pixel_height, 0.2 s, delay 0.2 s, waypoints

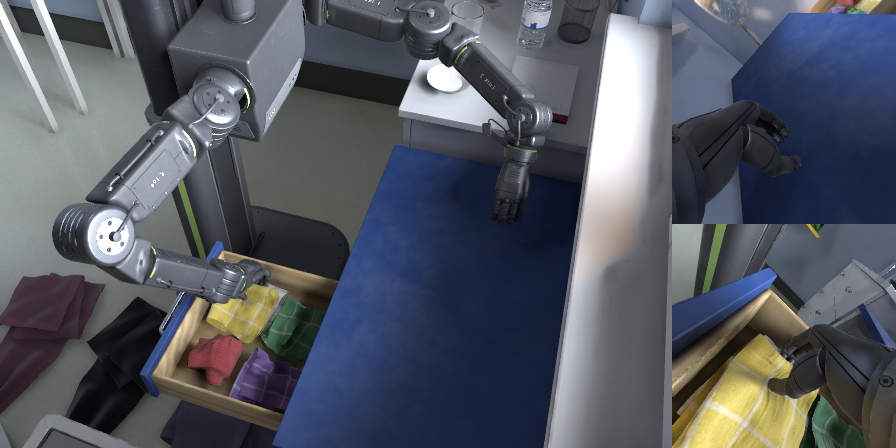R -228 1193 811, 1 100 1, 34 -2 94, 24, tips 13 21 105, 17 58 105, 3 56 105, -10 57 103, -23 60 91. L 311 1049 904, 2 100 5, 34 -5 94, 30, tips 13 -18 104, 18 -60 105, 3 -60 105, -11 -61 102, -23 -62 92. Base. Camera 1217, -2 77 64, 100 3 0

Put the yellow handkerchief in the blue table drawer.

R247286032501500500501t500500500i500500501m500502500r500500500 L499208168499500501501t500500500i500500501m500499500r500500500l500500500 B500500500
